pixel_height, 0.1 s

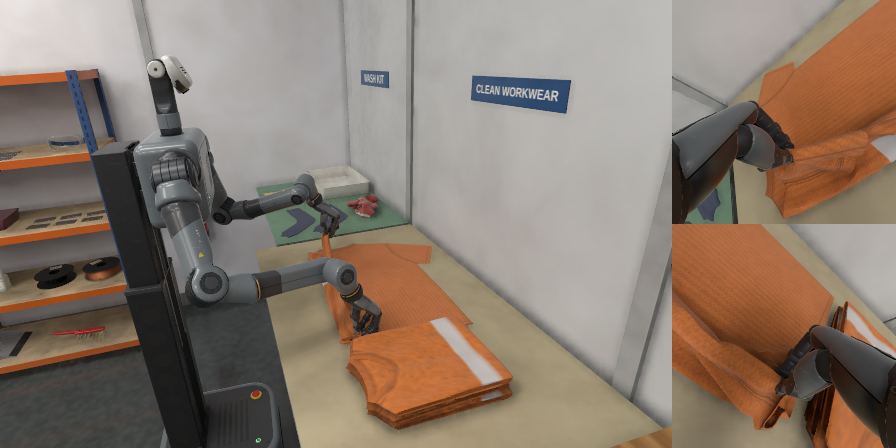R 32 767 1023, -21 98 -6, 94 22 26, 0, tips 10 31 125, 23 41 121, 6 48 125, -13 48 121. L -68 652 1490, -13 99 -4, -95 -14 -26, 0, tips 15 -39 124, 24 -52 125, 6 -52 125, -13 -48 121. Base. Camera 791, -2 38 92, 100 6 0

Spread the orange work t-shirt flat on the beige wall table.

R364326030500499498500t512547477i499484490m500488493r500500500 L328233138500500500500t508458476i498525488m500513493r500500500 B500500500
